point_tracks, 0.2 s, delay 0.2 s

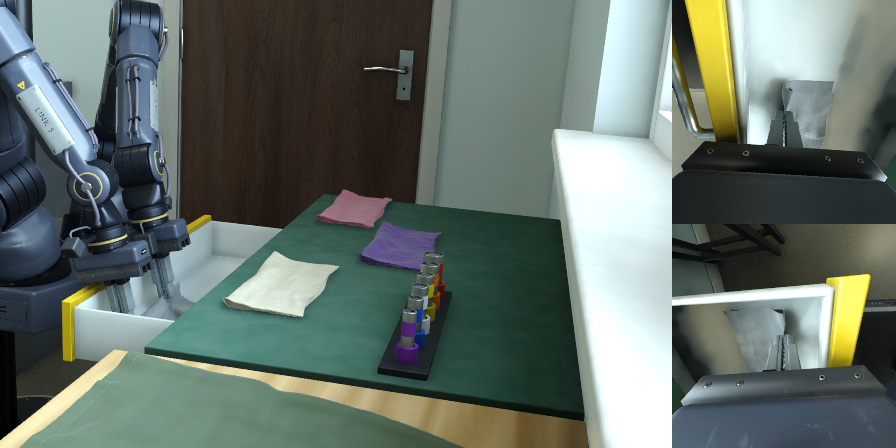R -331 153 1363, 18 96 19, -96 13 25, 2. L -298 117 1510, 18 96 19, 96 -13 -25, 2. Base. Camera 1206, 6 -97 -25
0: (108.0, 246.7, 1.340)
1: (131.8, 318.7, 1.360)
2: (119.4, 320.1, 1.365)
10: (150.0, 224.1, 1.486)
11: (171.1, 289.3, 1.507)
12: (159.5, 290.7, 1.512)
base: (0.000, 0.000, 0.000)

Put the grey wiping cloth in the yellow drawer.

0: (108.2, 246.5, 1.340)
1: (137.0, 318.0, 1.358)
2: (114.5, 320.5, 1.368)
10: (149.8, 224.0, 1.486)
11: (175.6, 288.7, 1.505)
12: (154.7, 291.2, 1.515)
